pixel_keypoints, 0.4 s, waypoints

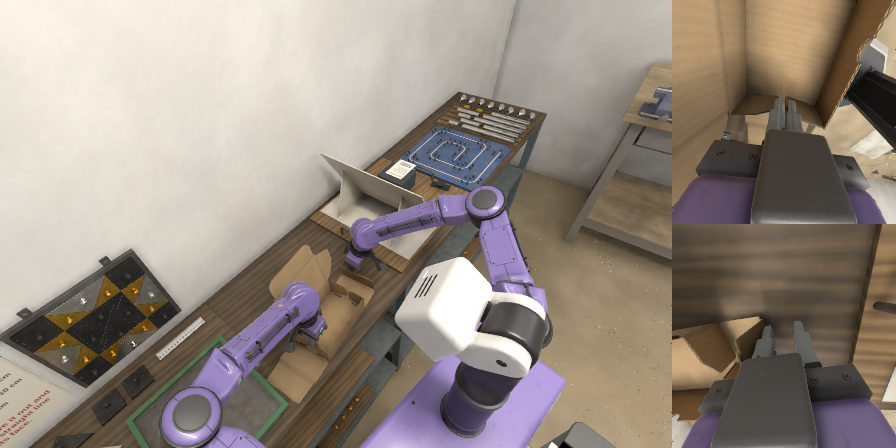R 59 158 1168, -14 63 77, 56 -59 58, 29. L -68 325 970, 8 68 72, 83 35 -43, 5. Base. Camera 976, -9 -69 -72

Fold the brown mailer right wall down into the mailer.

R533536491510572474519559488 L468643511479678507470668511 B500500500
